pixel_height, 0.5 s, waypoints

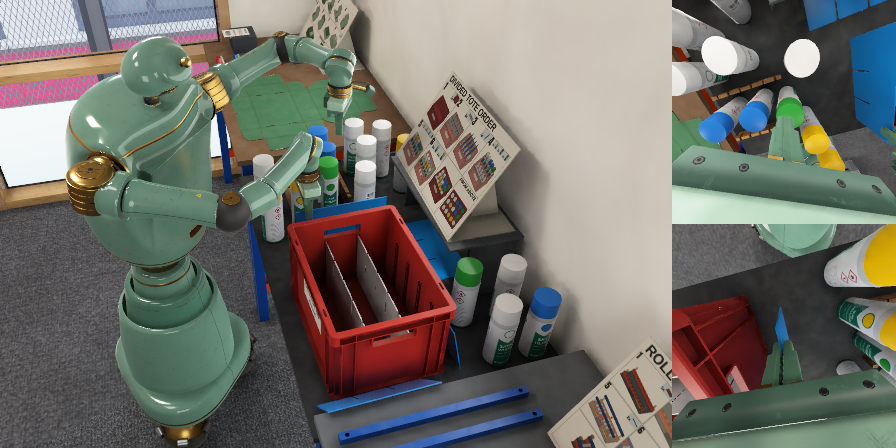R -69 1072 1330, 0 100 -1, -28 1 96, 2. L 17 962 1585, 0 100 0, -25 0 -97, 0. Base. Camera 1264, 0 64 77, 100 -1 0

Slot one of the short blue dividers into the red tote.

R307165354500508500498 L338129302500500500501
